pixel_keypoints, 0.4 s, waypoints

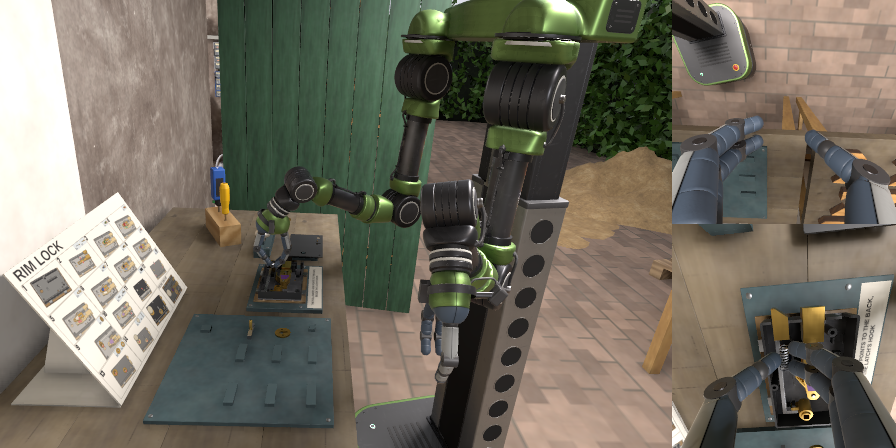R -175 102 1239, -6 93 37, 100 4 6, 7, tips 0 -12 146, 12 13 147, -12 11 147. L 155 206 681, -6 93 37, -2 37 -93, 45, tips 0 32 145, 12 -31 146, -12 -30 147. Base. Camera 616, 6 -93 -37

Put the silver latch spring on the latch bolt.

R437496503434556502440555502t500504498i500495498m500495498 L611599500605723497596679503t500501500i500500501m500500500 B500500500
